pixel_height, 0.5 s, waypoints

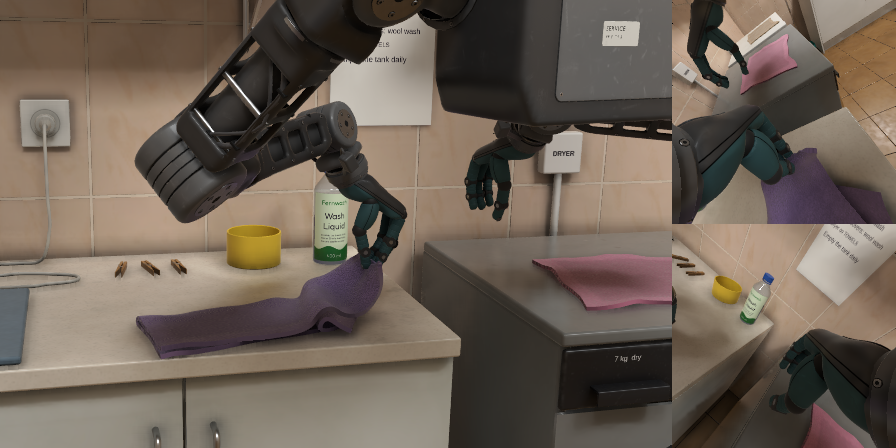R 258 314 1538, -4 99 9, -44 -10 89, 44, tips 15 17 124, 21 76 125, 4 76 125, -12 77 122. L 72 379 1414, -9 99 -5, -89 -11 -43, 1, tips 15 -30 124, 21 -46 124, 4 -48 126, -13 -47 121. Base. Camera 463, 1 22 98, 100 -3 0

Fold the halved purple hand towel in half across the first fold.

R486226134493500497552t500475500i500526500m500526500r500525500 L375260084500500500499t506460480i497522488m502512493r500500500 B500500500
